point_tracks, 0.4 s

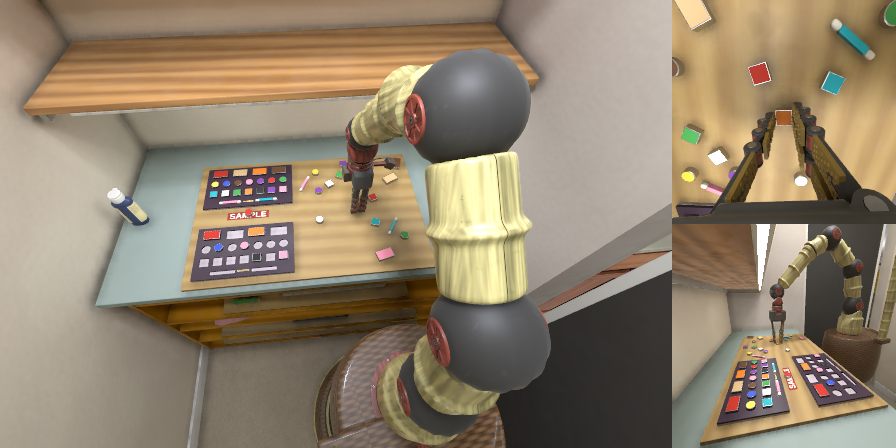R 64 -64 921, 0 54 84, 19 83 -53, 24. Camera 777, 0 -54 -84
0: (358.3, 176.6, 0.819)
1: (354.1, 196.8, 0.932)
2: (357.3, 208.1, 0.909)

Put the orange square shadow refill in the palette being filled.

0: (357.7, 173.1, 0.805)
1: (353.8, 195.0, 0.916)
2: (356.5, 204.4, 0.897)
